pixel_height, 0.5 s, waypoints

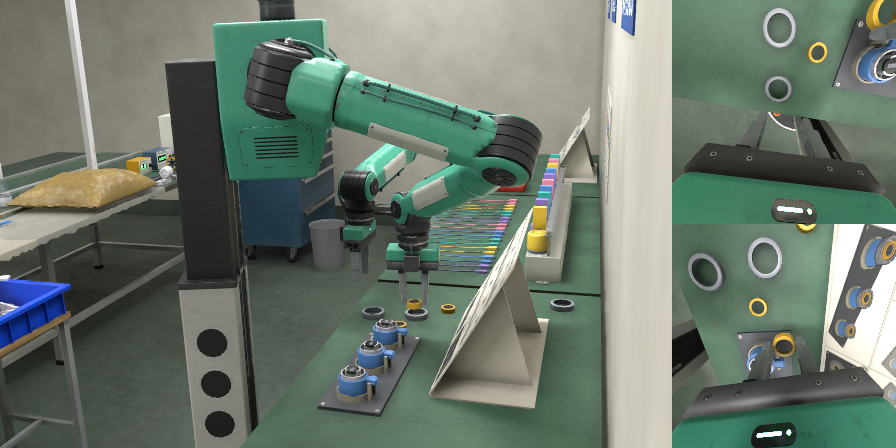R 144 589 1520, 0 100 1, 98 0 -20, 34. L 32 569 1654, -1 100 -1, -33 -1 -95, 51. Base. Camera 684, -1 26 97, 100 5 0

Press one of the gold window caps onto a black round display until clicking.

R381316097500503501466 L360271115501500500500 B500500500
